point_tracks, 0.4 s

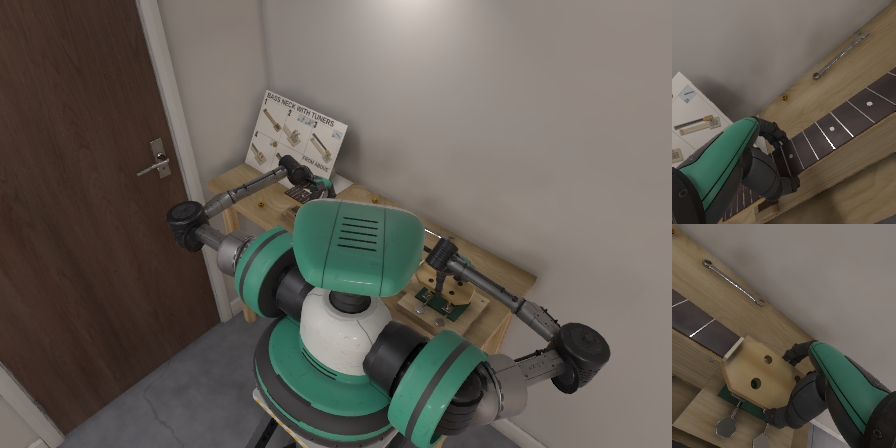R 302 162 1244, 0 76 65, 68 -48 56, 74, tips 14 3 124, 23 92 125, 6 92 125, -10 43 56, -22 41 51. L -45 -55 1484, -1 76 65, -69 47 -56, 46, tips 15 -16 124, 24 -77 125, 6 -77 125, -10 -43 56, -22 -41 51. Base. Camera 1890, 0 -76 -65
0: (453.7, 250.8, 1.165)
1: (436.8, 292.3, 1.218)
2: (455.5, 273.1, 1.270)
3: (0.014, 0.003, 0.124)
4: (0.023, 0.092, 0.125)
5: (0.006, 0.092, 0.125)
6: (-0.010, 0.043, 0.056)
7: (-0.022, 0.041, 0.051)
10: (320.5, 175.5, 1.406)
11: (313.8, 210.7, 1.465)
12: (328.2, 201.6, 1.502)
13: (0.015, -0.016, 0.124)
14: (0.024, -0.077, 0.125)
15: (0.006, -0.077, 0.125)
16: (-0.010, -0.043, 0.056)
17: (-0.022, -0.041, 0.051)
base: (0.000, 0.000, 0.000)

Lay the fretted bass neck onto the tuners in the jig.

0: (452.4, 254.5, 1.174)
1: (437.2, 293.9, 1.231)
2: (452.9, 277.7, 1.275)
3: (0.018, 0.041, 0.119)
4: (0.023, 0.073, 0.125)
5: (0.006, 0.072, 0.122)
6: (-0.011, 0.043, 0.056)
7: (-0.021, 0.041, 0.051)
10: (320.9, 178.9, 1.413)
11: (315.8, 212.8, 1.477)
12: (327.0, 205.6, 1.505)
13: (0.017, -0.052, 0.114)
14: (0.022, -0.057, 0.121)
15: (0.005, -0.060, 0.120)
17: (-0.021, -0.041, 0.051)
